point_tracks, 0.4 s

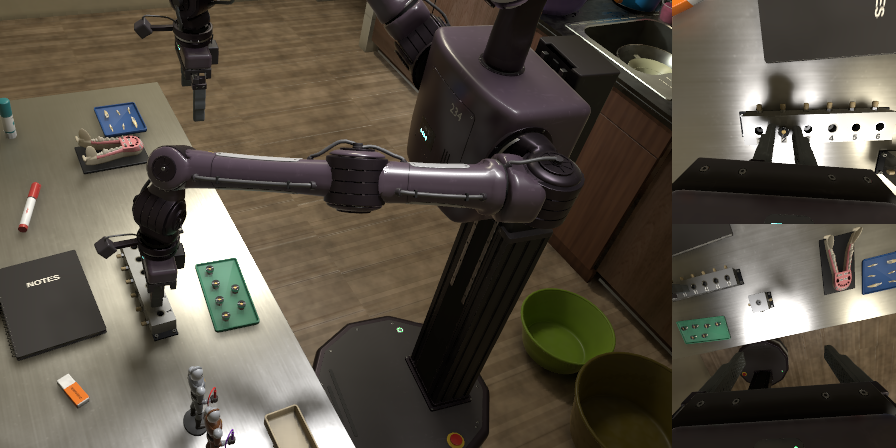R -277 -245 1286, -15 72 68, -33 -68 65, 110. L -327 126 1204, -22 71 67, -35 -70 63, 23. Camera 1002, 15 -72 -68
0: (191.8, 39.6, 1.204)
1: (198.3, 115.3, 1.243)
2: (185.4, 77.8, 1.328)
10: (156.8, 247.4, 1.124)
11: (152.0, 283.9, 1.218)
12: (156.1, 301.9, 1.191)

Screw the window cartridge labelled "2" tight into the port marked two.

0: (191.9, 39.5, 1.204)
1: (198.4, 115.3, 1.243)
2: (185.4, 77.7, 1.328)
10: (156.4, 247.2, 1.124)
11: (152.9, 288.5, 1.211)
12: (154.8, 297.0, 1.198)
